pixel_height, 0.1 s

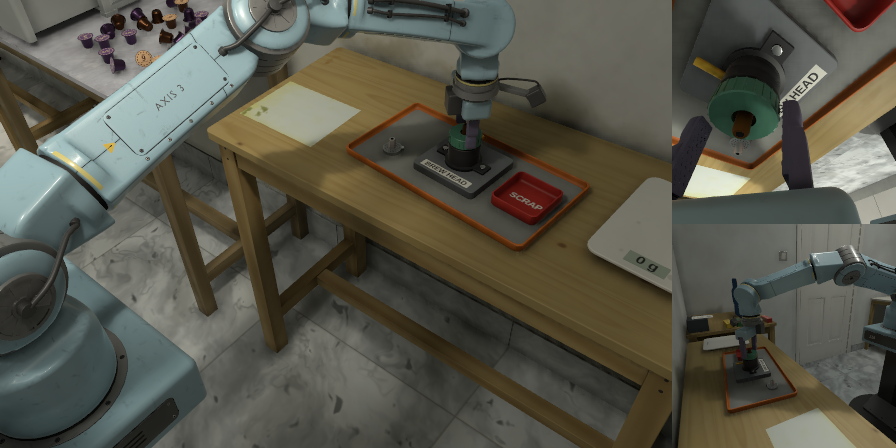R 178 610 833, 0 100 0, 6 0 -100, 63. Base. Camera 698, -4 68 73, 100 6 0

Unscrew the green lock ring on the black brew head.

R468141080500500500497 B500500500
